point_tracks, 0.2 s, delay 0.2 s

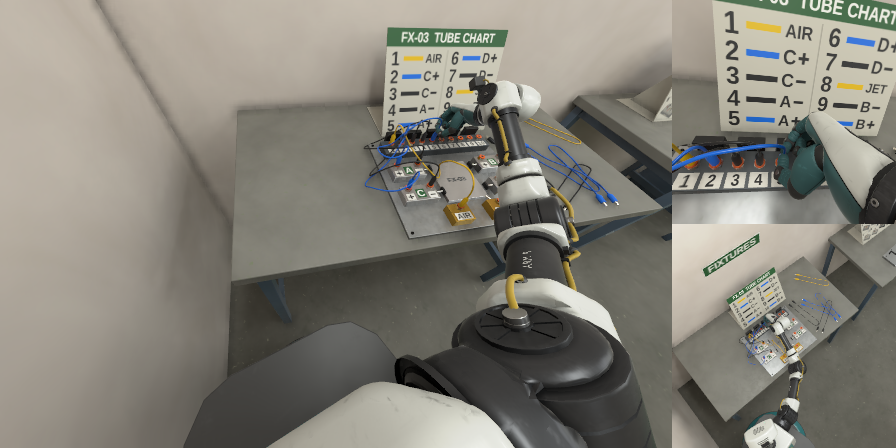R 319 -294 721, -53 40 75, 14 -83 54, 0, tips 18 36 105, 20 49 106, 6 44 72, -10 40 64, -21 40 57. Base. Head -27 48. Camera 487, 7 -55 -83
0: (470.9, 101.5, 0.631)
1: (434.6, 133.5, 0.715)
2: (433.9, 129.7, 0.726)
3: (0.018, 0.036, 0.105)
4: (0.020, 0.049, 0.106)
5: (0.006, 0.044, 0.072)
6: (-0.010, 0.040, 0.064)
7: (-0.021, 0.040, 0.057)
base: (0.000, 0.000, 0.000)
head: (-0.469, 0.838)

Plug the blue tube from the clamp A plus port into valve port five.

0: (467.9, 106.1, 0.643)
1: (432.6, 137.2, 0.727)
2: (432.0, 133.4, 0.738)
3: (0.021, 0.058, 0.091)
4: (0.025, 0.030, 0.091)
5: (0.006, 0.044, 0.067)
6: (-0.010, 0.040, 0.059)
7: (-0.021, 0.040, 0.054)
